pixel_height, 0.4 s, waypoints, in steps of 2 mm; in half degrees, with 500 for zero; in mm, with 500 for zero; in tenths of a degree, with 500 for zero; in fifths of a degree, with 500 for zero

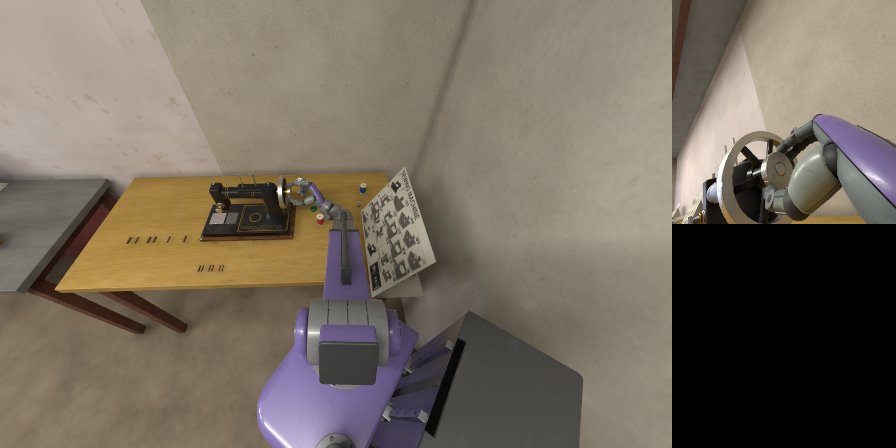R -175 679 691, -100 6 3, -2 -69 73, 43, tips 15 18 122, 24 76 123, 6 76 123, -9 32 79, -18 32 70. Base. Head -55 52. Camera 1670, 0 79 61, 100 0 0

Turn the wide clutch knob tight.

R291191495482500499495t500505500i500498500m500499500r500500499l500500501 B500500500
